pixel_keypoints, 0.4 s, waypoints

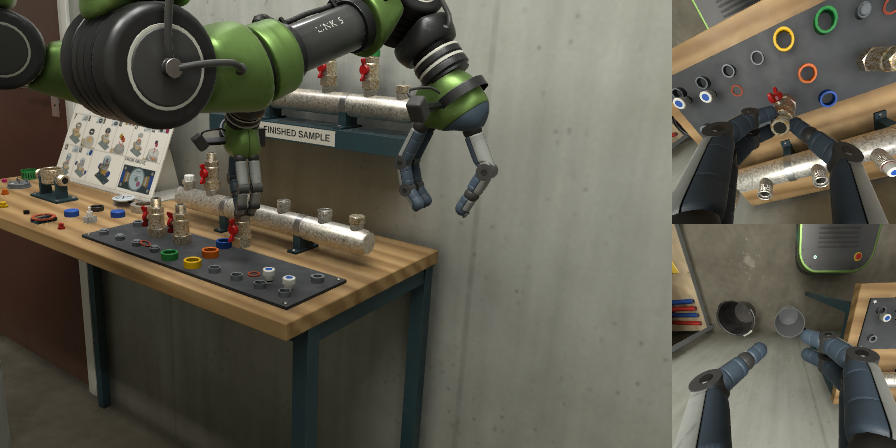R 129 -30 773, -4 96 27, -84 -18 51, 37, tips 0 -28 146, 12 27 147, -12 27 147. L -164 -33 1102, -3 96 27, -44 -25 86, 13, tips 0 13 145, 12 -17 147, -12 -16 147. Base. Camera 375, 3 -96 -28

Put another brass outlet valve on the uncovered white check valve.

R613314500t500500500i500500500m500500500 L406299586405395575412396590t500492497i500508497m500509496 B500500500
